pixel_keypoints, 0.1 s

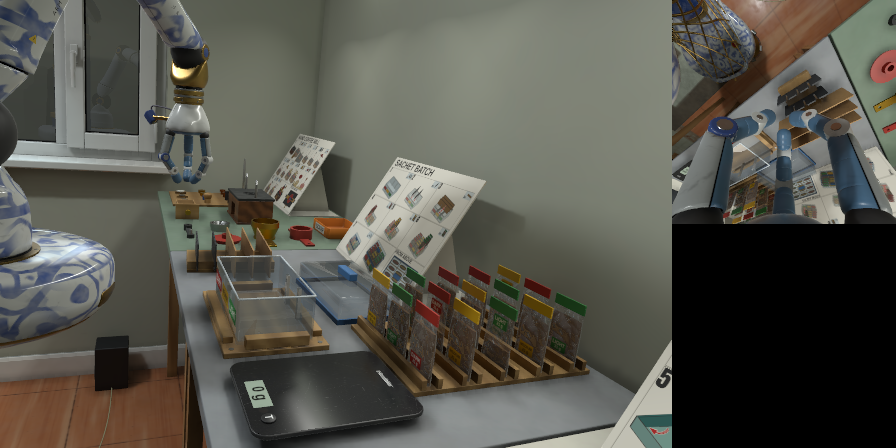R -314 -100 1066, -9 97 22, 72 -9 69, 18, tips 0 -20 146, 13 8 146, -13 8 146. Base. Camera 367, 9 -97 -21

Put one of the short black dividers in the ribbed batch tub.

R357351510345436509364435511t500502500i502501501m498501501 B500500500
